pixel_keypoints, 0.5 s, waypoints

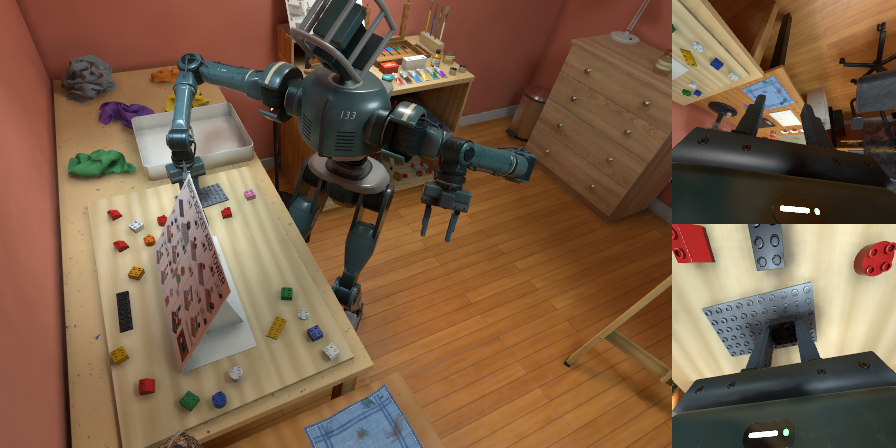R -488 -105 1445, -7 71 70, -84 33 -42, 31. L 248 25 1069, -18 94 30, 97 22 -12, 50. Base. Camera 1037, 7 -70 -71

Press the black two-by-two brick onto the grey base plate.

R350412506358454501353456510 L610444501 B500500500
